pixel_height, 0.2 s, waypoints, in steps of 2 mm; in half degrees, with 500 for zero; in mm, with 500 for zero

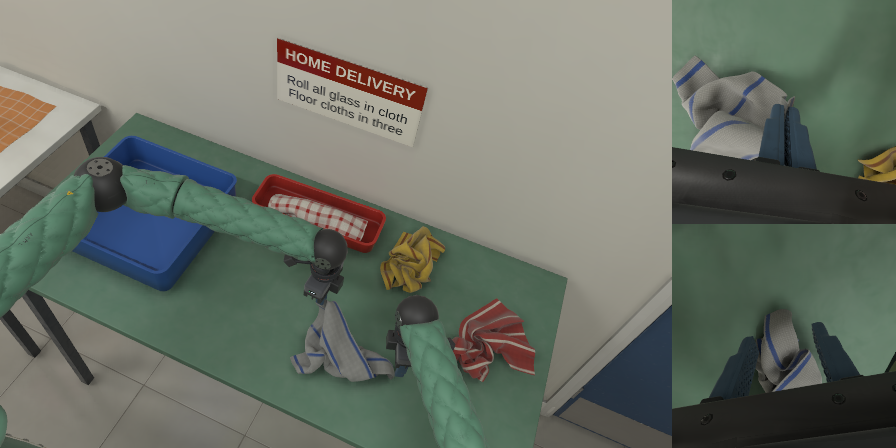R 246 1195 562, 0 100 0, -7 0 -100, 54. L 58 1178 711, -1 100 1, 47 0 88, 3. Camera 2140, 6 78 63, 100 -8 0

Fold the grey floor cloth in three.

R395359463500512500506 L320297481500500500501
